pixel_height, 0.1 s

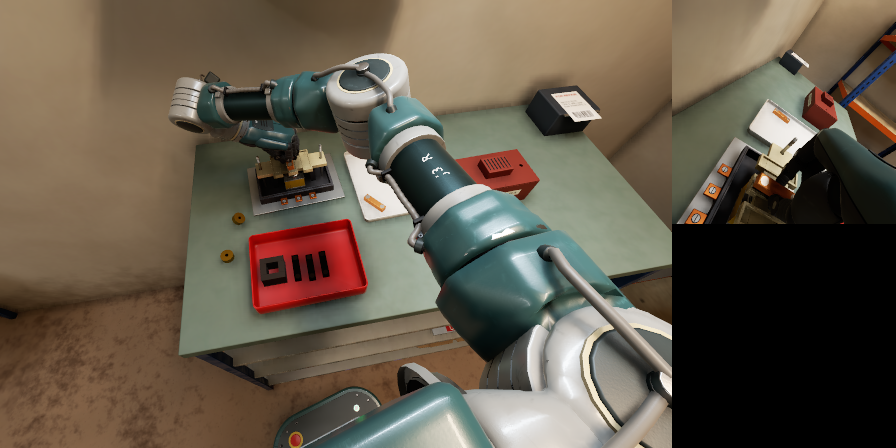R -107 508 501, 18 98 8, 96 -19 20, 2, tips 16 35 124, 16 58 125, 7 45 63, -10 43 56, -22 42 50. Base. Head -24 57. Camera 604, 0 84 54, 100 0 0

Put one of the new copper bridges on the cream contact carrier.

R287157094500500500498t502516495i502485495m500500500r500500500l500500500 B500500500
